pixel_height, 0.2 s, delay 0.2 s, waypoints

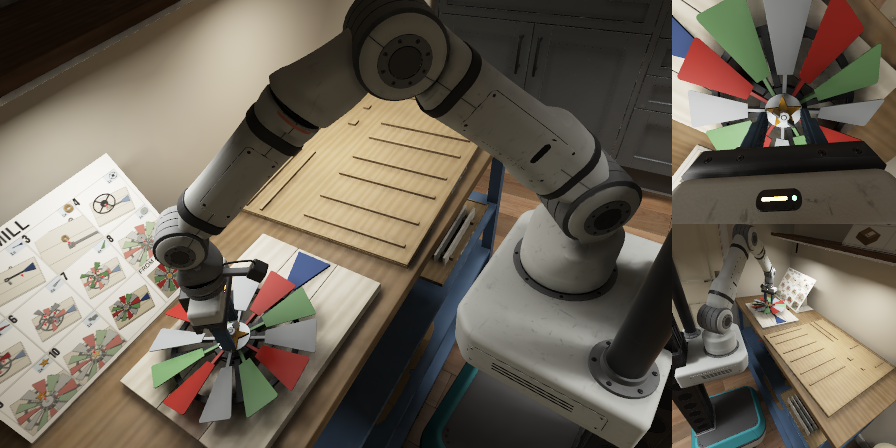R -269 662 446, 0 100 -1, 7 -1 -100, 47. Base. Camera 744, -9 70 71, 99 13 0

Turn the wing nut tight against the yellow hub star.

R228328083500459501462 B500500500
